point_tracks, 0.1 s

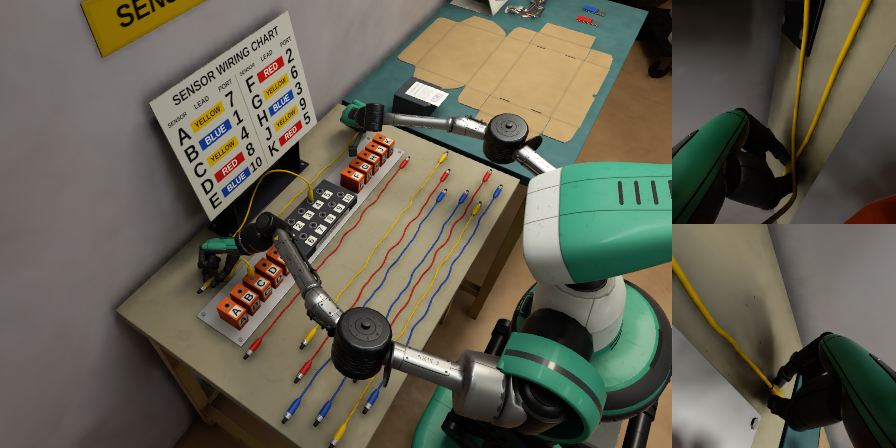R 75 -295 1443, 35 9 93, -81 -47 35, 0, tips 17 36 124, 20 58 126, 6 45 63, -10 42 56, -22 42 51. L -293 130 1098, -42 88 22, 81 47 -35, 1, tips 14 -35 124, 16 -58 125, 6 -45 63, -10 -43 56, -22 -42 51. Base. Camera 1805, 2 -63 -78
0: (346.6, 114.8, 1.331)
1: (362.1, 128.1, 1.440)
2: (356.6, 125.5, 1.447)
3: (0.017, 0.036, 0.124)
4: (0.020, 0.058, 0.126)
5: (0.006, 0.045, 0.063)
6: (-0.010, 0.042, 0.056)
7: (-0.022, 0.042, 0.051)
10: (228.5, 233.5, 1.071)
11: (212.8, 281.0, 1.094)
12: (206.2, 276.2, 1.102)
13: (0.014, -0.035, 0.124)
14: (0.016, -0.058, 0.125)
15: (0.006, -0.045, 0.063)
16: (-0.010, -0.043, 0.056)
17: (-0.022, -0.042, 0.051)
base: (0.000, 0.000, 0.000)

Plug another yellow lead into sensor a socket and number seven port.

0: (346.2, 116.3, 1.335)
1: (361.7, 129.6, 1.443)
2: (356.3, 127.0, 1.450)
3: (0.022, 0.058, 0.115)
4: (0.020, 0.036, 0.116)
6: (-0.011, 0.043, 0.056)
7: (-0.021, 0.041, 0.052)
10: (228.1, 233.8, 1.073)
11: (212.2, 281.1, 1.096)
12: (206.1, 276.7, 1.103)
13: (0.016, -0.046, 0.120)
14: (0.018, -0.047, 0.121)
16: (-0.010, -0.043, 0.055)
17: (-0.021, -0.041, 0.051)
